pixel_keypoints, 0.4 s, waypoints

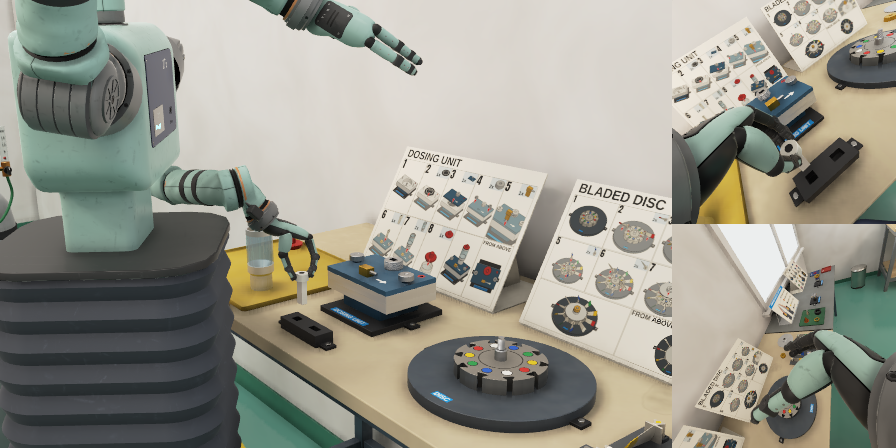R 70 -232 1043, 62 22 76, 59 51 -63, 81, tips 13 -10 103, 18 89 104, 3 90 105. L -65 93 1491, 16 99 -1, -89 14 -44, 19, tips 13 -23 104, 20 -54 106, 5 -55 106. Base. Camera 610, -2 -96 -27

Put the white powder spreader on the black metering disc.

R497180500 L519400519522493522534490517t501487496i499505498m500506497 B500500500
